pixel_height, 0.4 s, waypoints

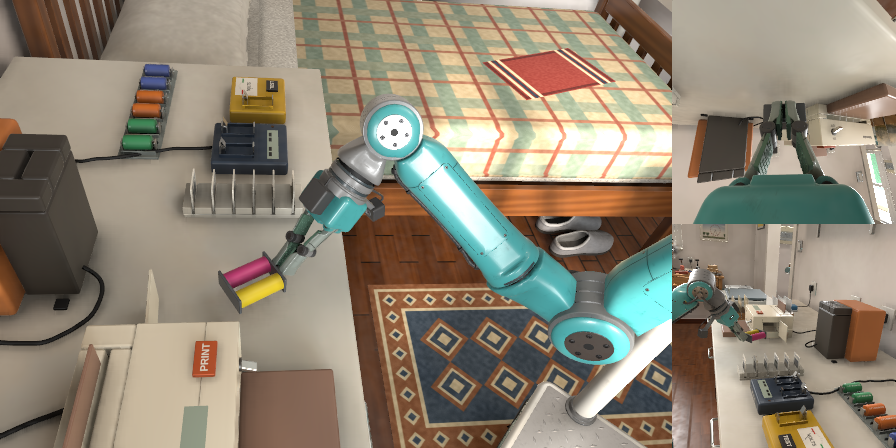R -12 571 475, -52 78 -36, 57 1 -82, 3. Camera 631, 7 71 70, 100 -10 0

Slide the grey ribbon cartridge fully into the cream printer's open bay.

R246259067500446499497
